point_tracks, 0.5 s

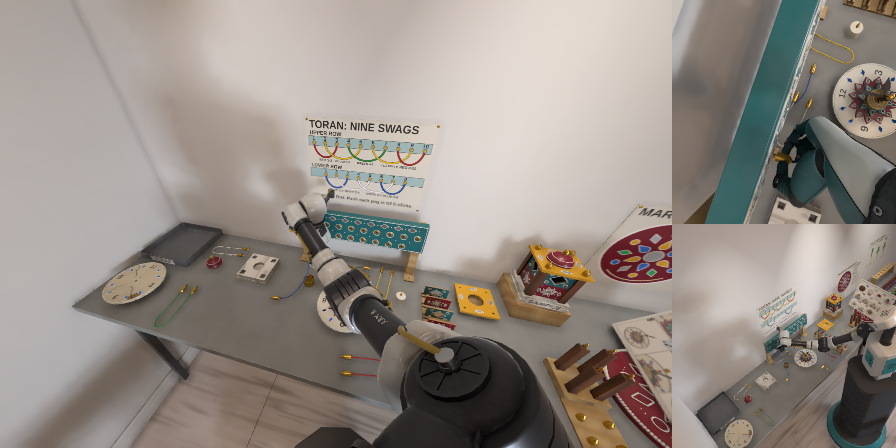R -92 48 891, -52 21 83, 67 70 24, 2, tips 18 34 106, 19 57 108, 7 45 63, -10 43 56, -22 42 51. Base. Head -45 35. Camera 717, 0 -82 -58
0: (326.4, 229.5, 0.791)
1: (309.9, 233.3, 0.888)
2: (313.6, 237.0, 0.893)
3: (0.018, 0.034, 0.106)
4: (0.019, 0.057, 0.108)
5: (0.007, 0.045, 0.063)
6: (-0.010, 0.043, 0.056)
7: (-0.022, 0.042, 0.051)
base: (0.000, 0.000, 0.000)
head: (-0.784, 0.610)

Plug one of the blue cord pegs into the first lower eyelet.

0: (325.5, 230.8, 0.785)
1: (308.5, 233.9, 0.882)
2: (313.3, 238.7, 0.888)
3: (0.018, 0.030, 0.107)
4: (0.018, 0.060, 0.108)
6: (-0.010, 0.042, 0.056)
7: (-0.022, 0.042, 0.052)
